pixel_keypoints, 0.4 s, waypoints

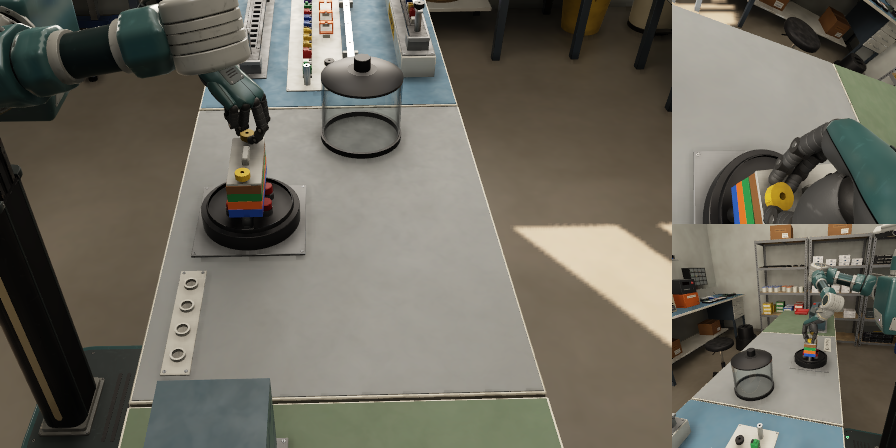R -157 -164 1244, 1 76 65, 82 37 -43, 16, tips 14 30 124, 23 61 125, 5 62 124, -10 41 57, -21 41 52. Base. Camera 832, 0 -76 -65

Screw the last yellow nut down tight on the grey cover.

R405273500413358499411367499t503518494i499492497m501493497r500503499l500501499 B500500500
